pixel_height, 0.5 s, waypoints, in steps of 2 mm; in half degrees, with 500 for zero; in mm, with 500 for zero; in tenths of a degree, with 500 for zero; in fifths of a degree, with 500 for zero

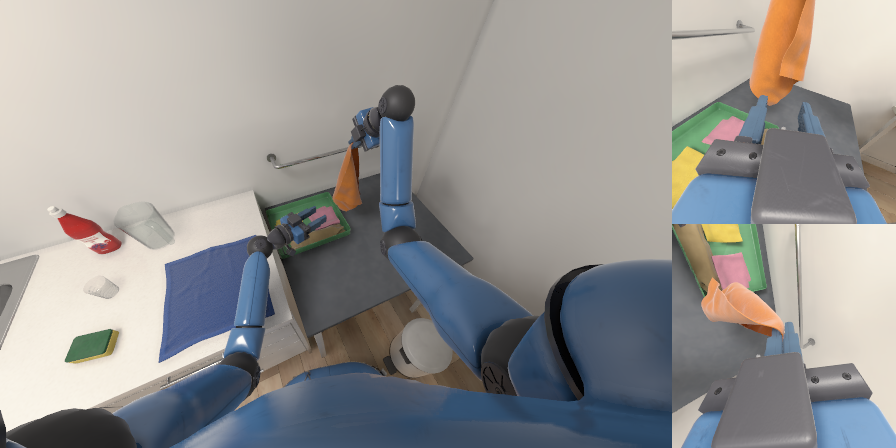R 58 396 627, -33 76 56, -38 -65 66, 5. L -63 597 505, 74 10 67, 67 0 -74, 46. Base. Head -10 52. Camera 1631, 0 79 61, 100 0 0

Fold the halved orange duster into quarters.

R354142617500500500499 B500500500
